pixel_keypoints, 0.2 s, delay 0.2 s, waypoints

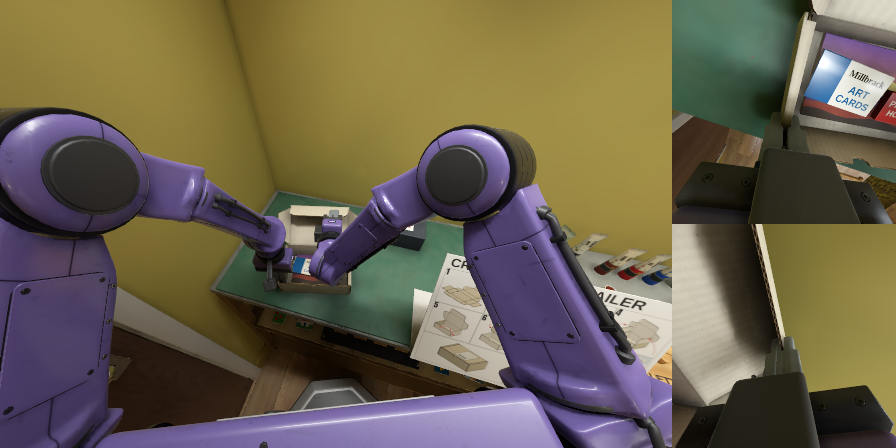R -5 -27 669, 4 -57 82, 1 -82 -57, 2. L -161 156 660, 0 64 76, 100 4 -3, 9. Base. Head -5 50. Camera 1516, 0 -64 -77

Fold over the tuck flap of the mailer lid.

R494524460497493471497479463 L436545501449578501442577501 B500500500
